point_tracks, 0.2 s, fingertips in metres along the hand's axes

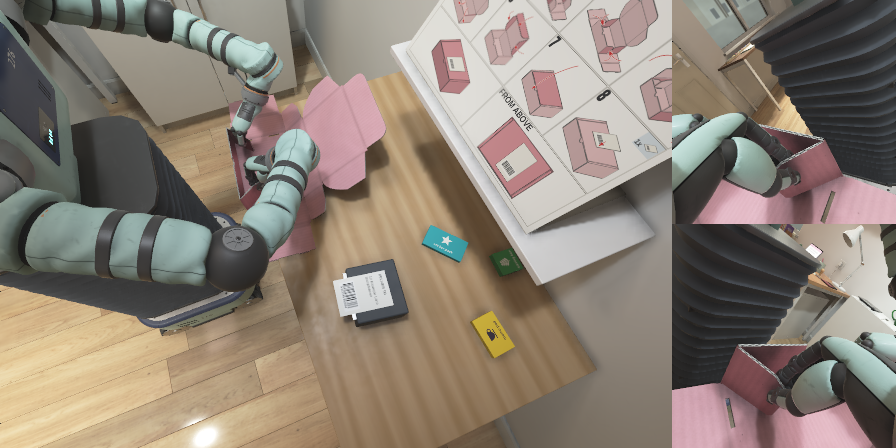R -196 -96 810, -19 53 83, -82 -54 16, 0, tips 13 34 104, 18 44 105, 2 44 106. L -253 -226 864, -26 36 89, 28 -86 43, 0, tips 10 -31 104, 18 -39 104, 1 -42 104. Base. Camera 1506, 1 -39 -92
0: (255.7, 150.2, 0.711)
1: (259.5, 186.7, 0.809)
2: (253.2, 182.5, 0.812)
3 thumb: (0.013, 0.034, 0.104)
4 index: (0.018, 0.044, 0.105)
5 middle: (0.002, 0.044, 0.106)
10: (240.0, 107.3, 0.757)
11: (241.4, 135.3, 0.868)
12: (238.4, 140.9, 0.859)
13 thumb: (0.010, -0.031, 0.104)
14 index: (0.018, -0.039, 0.104)
15 middle: (0.001, -0.042, 0.104)
base: (0.000, 0.000, 0.000)

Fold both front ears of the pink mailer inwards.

0: (252.1, 146.3, 0.719)
1: (254.9, 184.0, 0.814)
2: (247.6, 181.0, 0.814)
3 thumb: (0.013, 0.059, 0.091)
4 index: (0.016, 0.028, 0.097)
5 middle: (0.004, 0.034, 0.101)
10: (239.6, 112.6, 0.754)
11: (239.7, 139.8, 0.865)
12: (235.2, 144.7, 0.856)
13 thumb: (0.020, -0.056, 0.092)
14 index: (0.016, -0.026, 0.098)
15 middle: (0.004, -0.036, 0.100)
